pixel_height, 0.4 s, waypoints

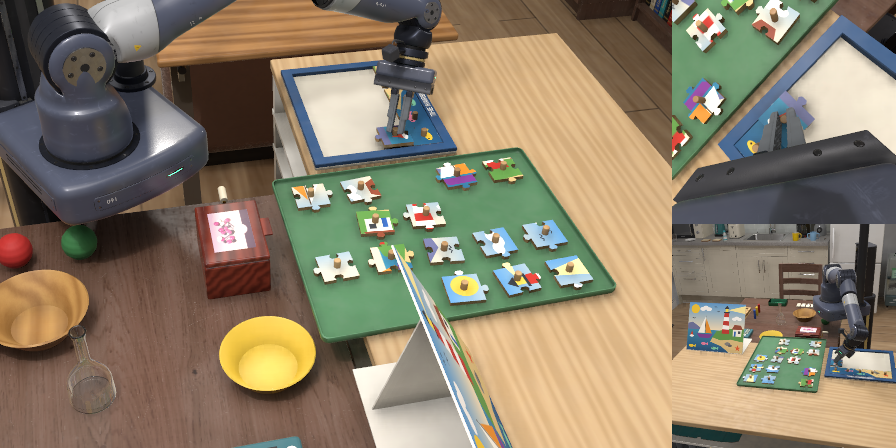R 150 968 1383, -15 86 -49, -96 0 29, 11. Base. Camera 1011, 2 66 75, 100 -3 0

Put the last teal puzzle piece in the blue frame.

R395130032500500500489 B500500500
